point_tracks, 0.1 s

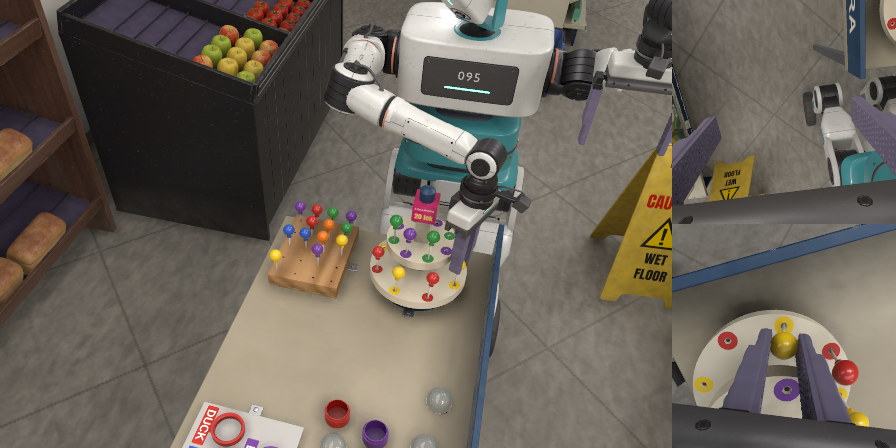R 257 81 1282, -6 77 64, -62 47 -62, 24. L 531 -153 1148, 0 73 68, -97 -17 18, 128. Base. Camera 1027, 0 -73 -68
0: (470.3, 217.2, 1.206)
1: (464.2, 256.5, 1.296)
2: (453.5, 267.4, 1.268)
10: (643.1, 83.5, 1.066)
11: (579.7, 134.9, 1.161)
12: (663.7, 146.6, 1.134)
base: (0.000, 0.000, 0.000)

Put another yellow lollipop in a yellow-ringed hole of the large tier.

0: (470.2, 217.4, 1.206)
1: (465.9, 254.9, 1.301)
2: (451.6, 269.6, 1.264)
